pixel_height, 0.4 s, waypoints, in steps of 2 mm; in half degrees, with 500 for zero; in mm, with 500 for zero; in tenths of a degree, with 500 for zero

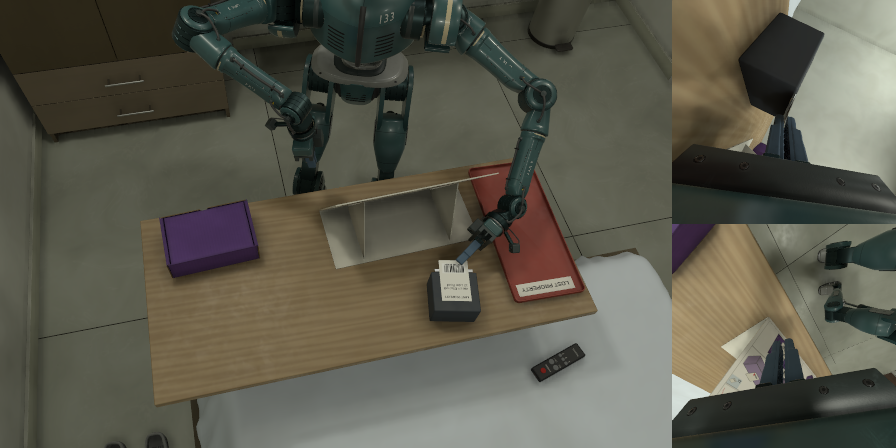R -14 1302 949, 19 98 -2, 9 1 100, 5. L 384 1403 715, -70 19 -69, -1 -96 -27, 4. Base. Camera 2283, 3 86 50, 100 -4 0

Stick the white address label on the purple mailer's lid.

R311160490500500500503 L460259439500500500497 B500500500
